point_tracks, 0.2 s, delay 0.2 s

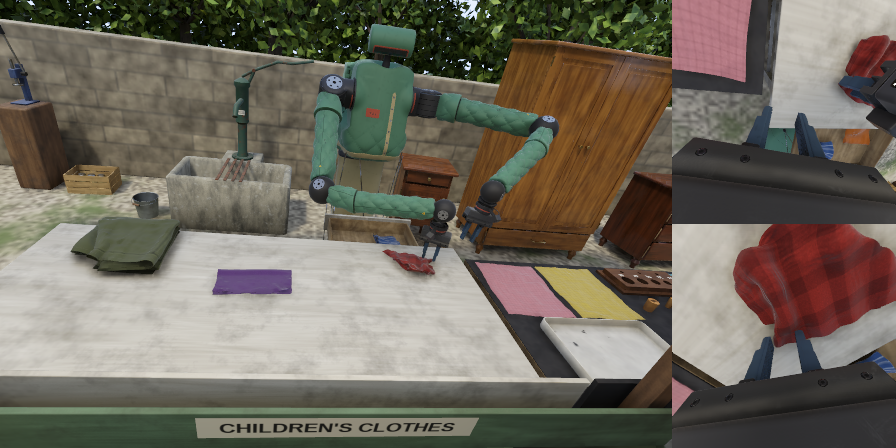R 376 131 1381, -13 86 49, -91 -30 28, 31. L 538 56 1400, -32 87 39, -95 -28 -14, 33. Base. Camera 1565, 12 -87 -48
0: (436.3, 230.0, 1.323)
1: (434.5, 257.4, 1.374)
2: (421.9, 253.3, 1.388)
10: (480.6, 210.8, 1.353)
11: (460.6, 234.8, 1.396)
12: (472.3, 238.4, 1.404)
base: (0.000, 0.000, 0.000)

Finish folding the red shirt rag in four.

0: (434.9, 234.0, 1.332)
1: (433.1, 261.1, 1.384)
2: (420.6, 257.0, 1.398)
10: (480.6, 210.8, 1.354)
11: (460.6, 234.7, 1.396)
12: (472.3, 238.3, 1.404)
